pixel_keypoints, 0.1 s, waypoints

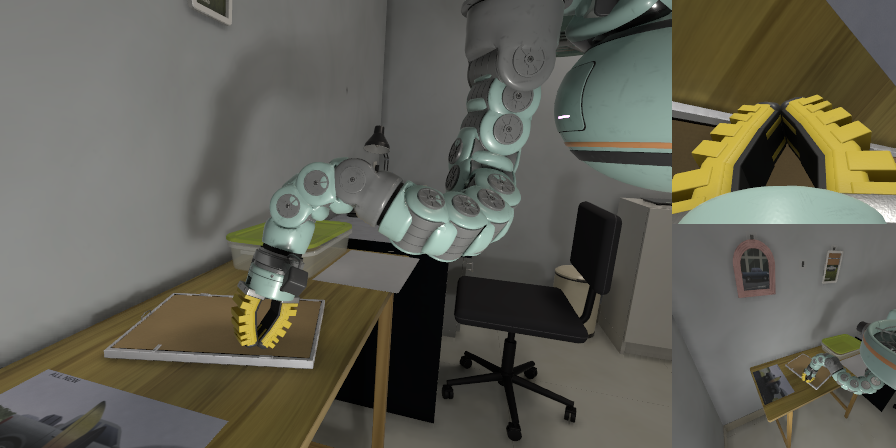R -111 156 542, -30 95 0, -80 -25 -54, 0. Camera 327, 3 -98 -20

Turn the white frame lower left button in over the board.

R445546505
